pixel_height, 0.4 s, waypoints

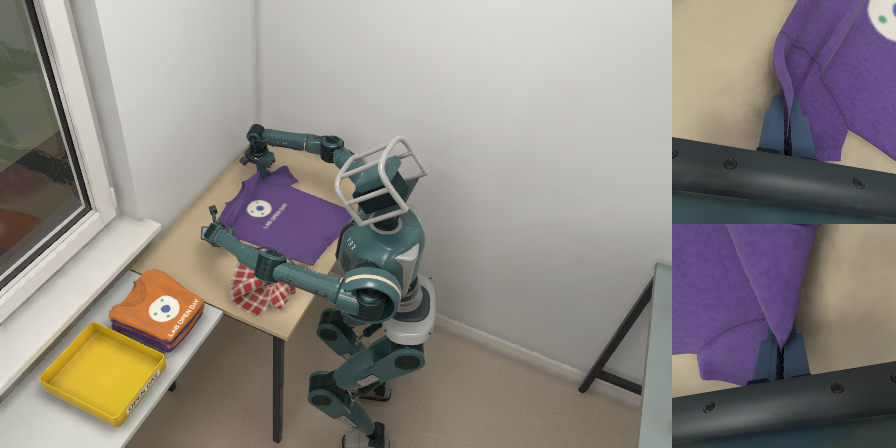R -178 1623 1897, 10 99 2, -90 8 42, 3. L -304 1622 1555, -6 72 69, 100 6 3, 3. Base. Camera 1649, 5 70 71, 100 -7 0

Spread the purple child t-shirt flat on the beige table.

R261174027500500500503 L219234027500500500502 B500500500
